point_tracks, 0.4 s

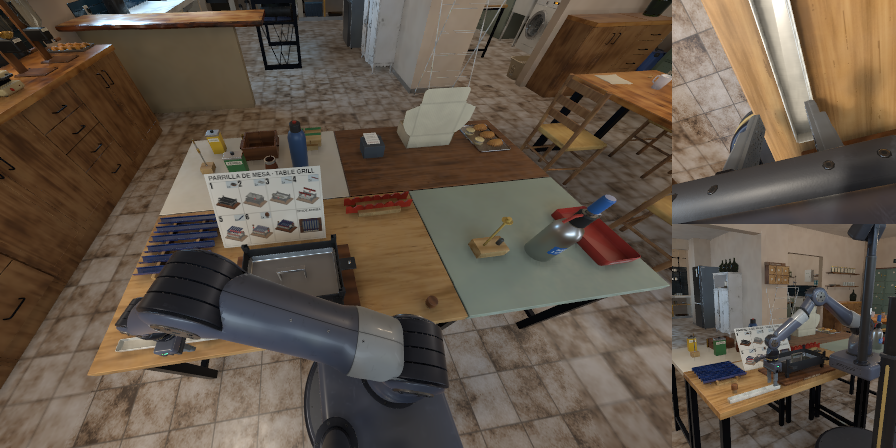R -428 342 671, 0 62 79, -12 -78 61, 46. Base. Head -8 52. Camera 793, 0 -62 -79
0: (168.7, 327.2, 0.576)
1: (189.0, 349.6, 0.650)
2: (194.8, 325.6, 0.691)
base: (0.000, 0.000, 0.000)
head: (-0.139, 0.908)

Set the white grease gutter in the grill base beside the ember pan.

0: (143.4, 330.7, 0.573)
1: (167.8, 348.0, 0.655)
2: (172.3, 332.8, 0.680)
head: (-0.139, 0.910)
